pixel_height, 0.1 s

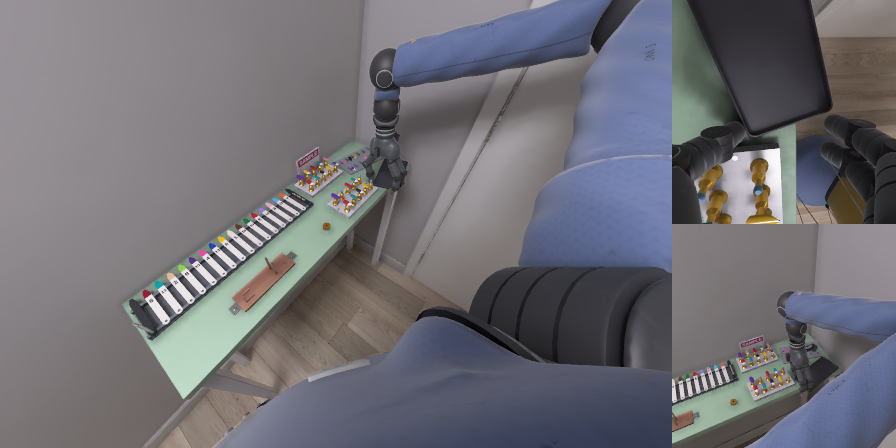R 171 541 652, 10 99 -9, 72 -13 -69, 80, tips 0 -52 177, 15 50 178, -15 50 178. Base. Camera 570, 0 77 64, 100 0 0

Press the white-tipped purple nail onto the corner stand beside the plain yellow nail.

R382181032500500500499t500500500i500500500m500500500 B500500500
